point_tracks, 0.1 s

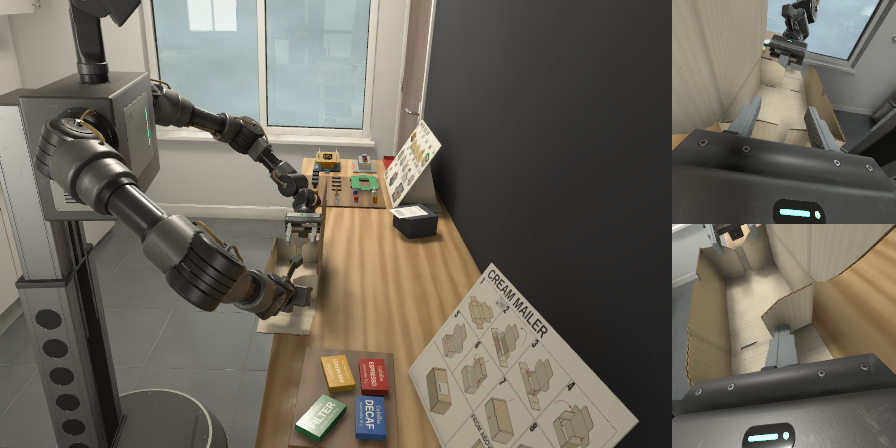R -99 180 1325, 20 12 97, 97 14 -21, 0. L -106 52 1495, -5 58 -81, -100 -3 4, 61. Base. Camera 746, 4 -91 -41
0: (283.6, 292.5, 1.208)
1: (293.6, 291.0, 1.327)
2: (300.8, 292.3, 1.323)
10: (303.2, 217.4, 1.593)
11: (285.6, 240.2, 1.497)
12: (312.9, 241.0, 1.494)
base: (0.000, 0.000, 0.000)

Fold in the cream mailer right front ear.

0: (281.4, 299.9, 1.170)
1: (287.6, 297.4, 1.290)
2: (295.4, 298.3, 1.288)
10: (302.5, 221.3, 1.601)
11: (284.6, 244.4, 1.505)
12: (312.6, 245.6, 1.503)
